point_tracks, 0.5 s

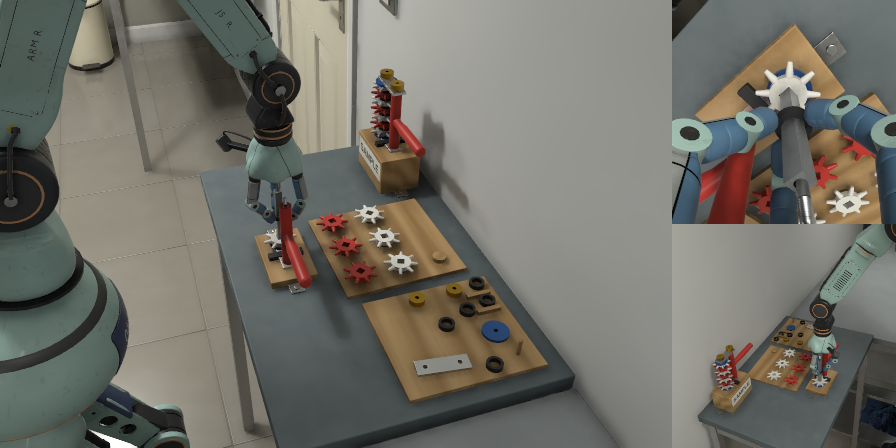R -97 -19 1145, -1 77 64, 79 -38 47, 20, tips 0 -13 146, 21 12 146, -15 8 146. Base. Camera 771, 0 -79 -61
0: (273.2, 151.4, 1.068)
1: (266.6, 215.9, 1.135)
2: (286.6, 206.9, 1.154)
3: (0.000, -0.013, 0.146)
4: (0.021, 0.012, 0.146)
5: (-0.015, 0.008, 0.146)
base: (0.000, 0.000, 0.000)

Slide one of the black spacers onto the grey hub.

0: (273.6, 164.4, 1.082)
1: (265.9, 227.9, 1.148)
2: (288.5, 217.4, 1.170)
3: (0.000, -0.017, 0.146)
4: (0.024, 0.014, 0.146)
5: (-0.018, 0.011, 0.146)
